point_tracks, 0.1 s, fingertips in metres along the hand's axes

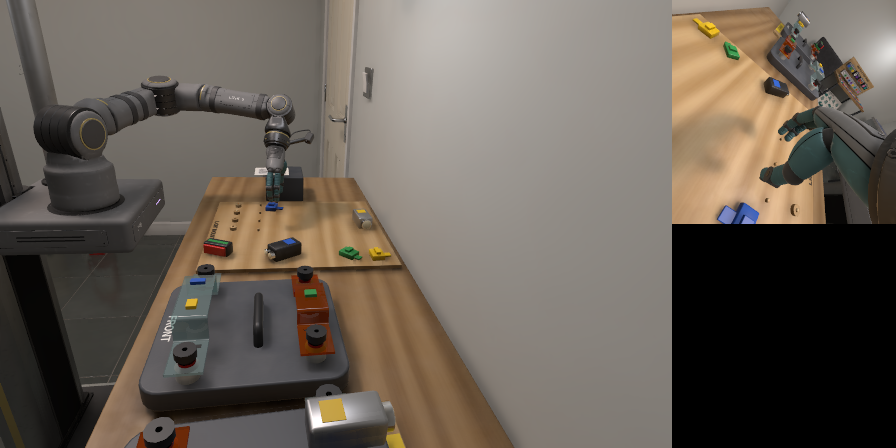R -147 -76 1004, -5 92 40, -11 39 -91, 51, tips 12 7 104, 20 71 106, 5 71 106. Base. Camera 424, 5 -91 -40
0: (275.6, 144.8, 0.956)
1: (279.5, 188.0, 1.036)
2: (272.6, 197.2, 0.971)
3 thumb: (0.012, 0.007, 0.104)
4 index: (0.020, 0.071, 0.106)
5 middle: (0.005, 0.071, 0.106)
base: (0.000, 0.000, 0.000)

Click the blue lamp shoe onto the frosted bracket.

0: (270.4, 148.7, 1.019)
1: (274.0, 188.9, 1.100)
2: (267.9, 197.8, 1.036)
4 index: (0.021, 0.071, 0.106)
